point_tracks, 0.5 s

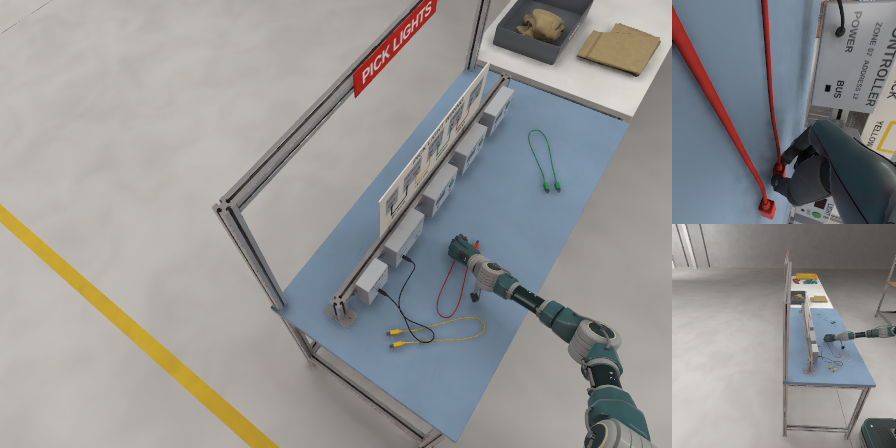R 439 72 1526, 37 -34 86, -91 -32 27, 1, tips 15 34 124, 16 57 126, 6 43 73, -10 41 65, -22 39 59. Base. Camera 2252, -9 -50 -86
0: (457.0, 258.1, 1.422)
1: (464.5, 244.8, 1.523)
2: (458.6, 242.8, 1.528)
3: (0.015, 0.034, 0.124)
4: (0.016, 0.057, 0.126)
5: (0.006, 0.043, 0.073)
6: (-0.010, 0.041, 0.065)
7: (-0.022, 0.039, 0.059)
base: (0.000, 0.000, 0.000)

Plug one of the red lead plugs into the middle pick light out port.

0: (458.4, 254.5, 1.400)
1: (466.0, 241.2, 1.500)
2: (460.2, 239.3, 1.506)
3: (0.018, 0.051, 0.119)
4: (0.019, 0.038, 0.119)
5: (0.006, 0.043, 0.067)
6: (-0.010, 0.041, 0.060)
7: (-0.020, 0.040, 0.055)
